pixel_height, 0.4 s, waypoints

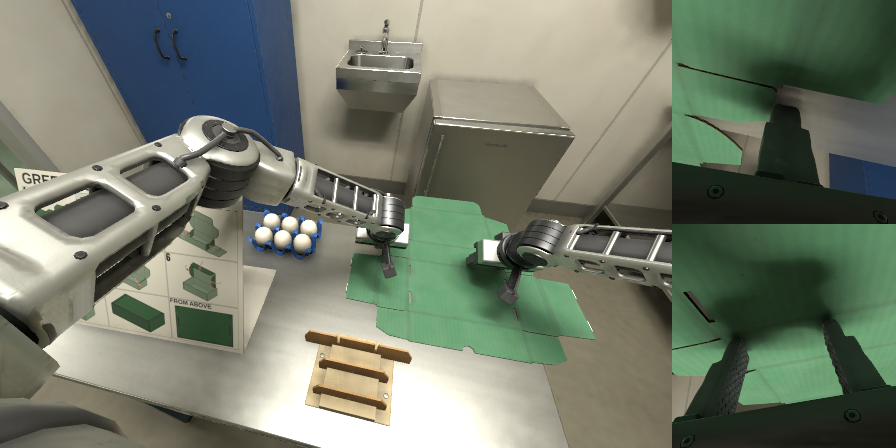R 350 510 384, 8 88 47, -99 0 17, 60. L 108 511 445, 9 88 46, -99 1 17, 0. Base. Head 16 45. Camera 527, 0 70 71, 100 0 0

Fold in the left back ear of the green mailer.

R483264009499500500501 L381242020500501500500 B500500500
